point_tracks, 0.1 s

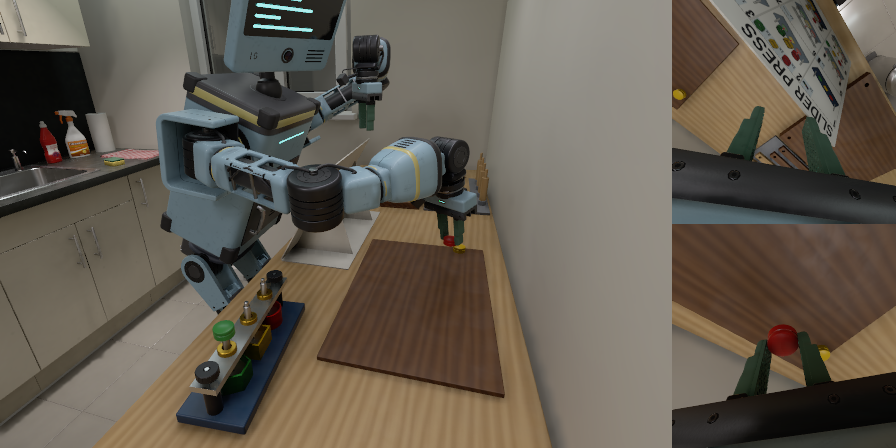R 275 30 859, 21 85 49, -58 -30 76, 30. L 92 -298 1090, 3 92 39, -34 -36 87, 43. Base. Camera 478, -3 -92 -39
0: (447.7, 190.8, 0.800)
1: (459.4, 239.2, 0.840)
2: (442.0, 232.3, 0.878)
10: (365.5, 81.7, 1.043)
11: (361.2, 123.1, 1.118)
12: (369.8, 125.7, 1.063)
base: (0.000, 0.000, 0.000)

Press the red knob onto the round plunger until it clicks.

0: (429.8, 188.1, 0.773)
1: (440.5, 237.4, 0.818)
2: (425.7, 231.3, 0.850)
10: (365.4, 81.7, 1.043)
11: (361.1, 123.1, 1.118)
12: (369.8, 125.6, 1.063)
